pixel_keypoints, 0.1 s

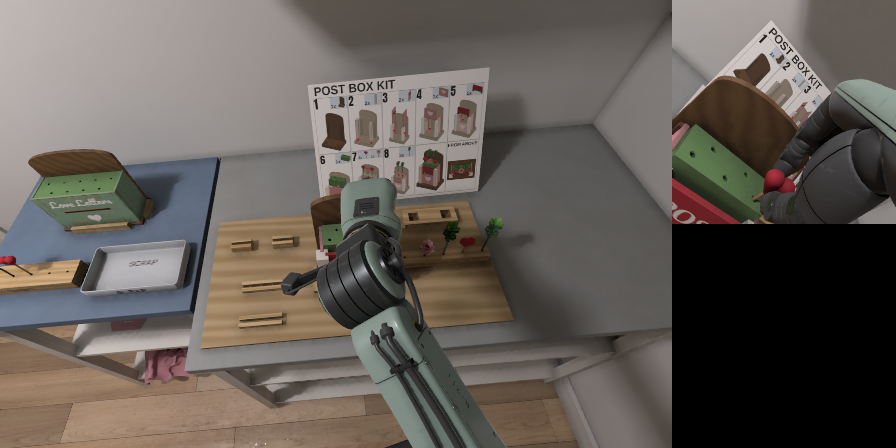R 60 2 586, 26 25 93, -4 -96 27, 7, tips 20 37 148, 22 73 151, 8 53 77, -13 51 68. Base. Camera 1506, -5 -57 -82

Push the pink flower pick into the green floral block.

R520469500534514498533486502t499495500i498507499m500499509r500497508 B500500500
